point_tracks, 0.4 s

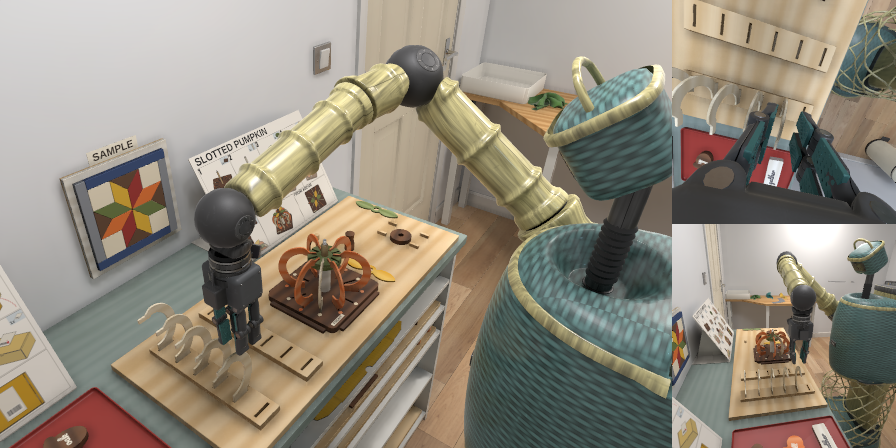R -164 185 859, -1 84 54, 81 33 -49, 28. Camera 803, 2 -84 -54
0: (231.5, 276.9, 0.794)
1: (228.4, 326.2, 0.871)
2: (248.6, 338.5, 0.847)

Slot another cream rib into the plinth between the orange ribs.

0: (234.4, 300.2, 0.818)
1: (232.5, 347.8, 0.892)
2: (248.4, 357.6, 0.874)
